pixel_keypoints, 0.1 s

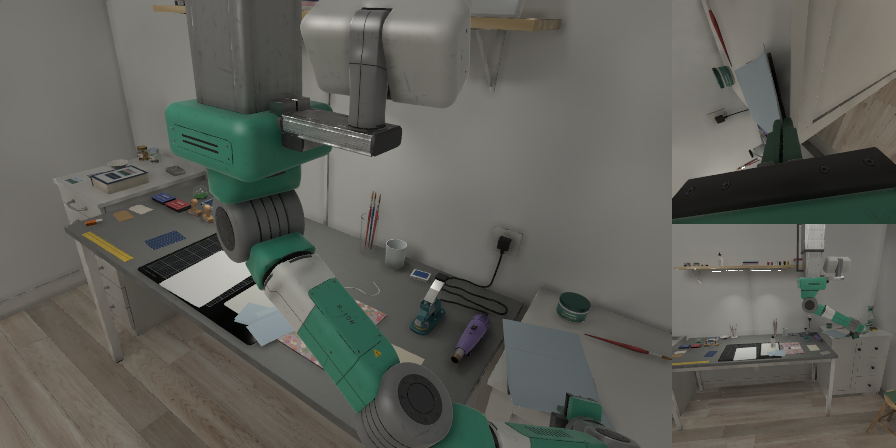R 458 382 833, 23 13 96, -19 98 -9, 2. Base. Camera 811, 3 -89 -46

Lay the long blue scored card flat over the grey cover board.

R745811499725767499724794498
